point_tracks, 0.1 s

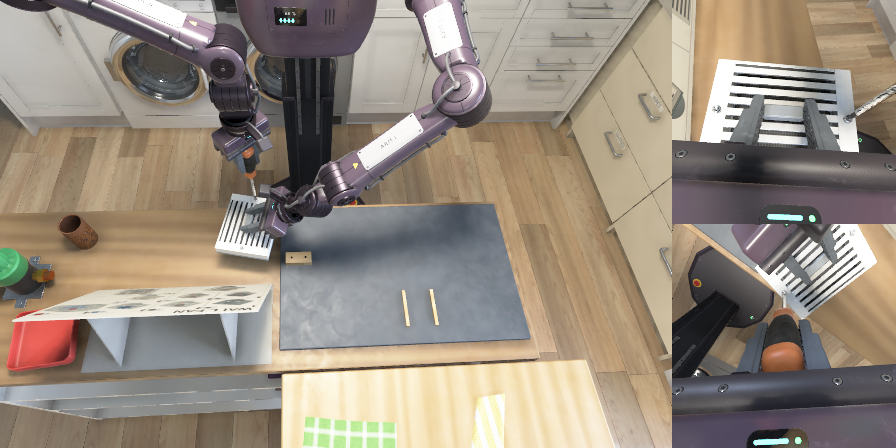R -196 -136 935, -5 49 87, -71 60 -37, 29. L -212 -9 1023, -79 19 58, 15 -86 48, 39. Base. Camera 1000, 4 -49 -87
0: (238.9, 124.6, 0.830)
1: (255.7, 155.9, 0.944)
2: (238.5, 167.9, 0.926)
10: (283.5, 209.1, 0.953)
11: (251.2, 209.1, 1.038)
12: (245.1, 229.9, 1.009)
base: (0.000, 0.000, 0.000)

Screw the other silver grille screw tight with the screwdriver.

0: (239.1, 124.5, 0.831)
1: (249.3, 158.4, 0.940)
2: (245.4, 165.2, 0.931)
10: (283.2, 209.4, 0.956)
11: (250.8, 211.3, 1.039)
12: (245.6, 228.6, 1.014)
